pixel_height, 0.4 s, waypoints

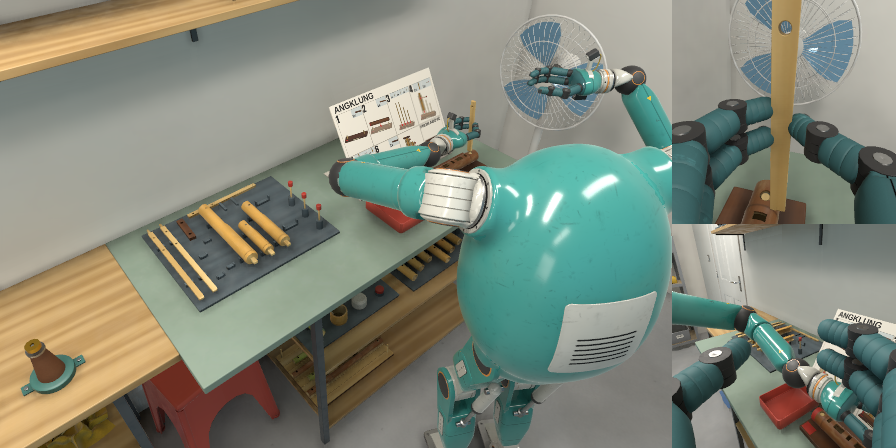R 499 564 1159, -100 -1 -7, -7 -1 100, 46, tips 0 -32 145, 12 31 146, -12 31 146. L 399 780 1337, 67 4 74, 74 -7 -67, 7, tips 0 11 144, 12 -14 146, -12 -14 146. Base. Camera 961, -1 66 75, 100 2 0

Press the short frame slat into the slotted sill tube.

R538083397500500500501t500500500i500500500m500500500 L474129165503505508493t500474485i500524488m500524488
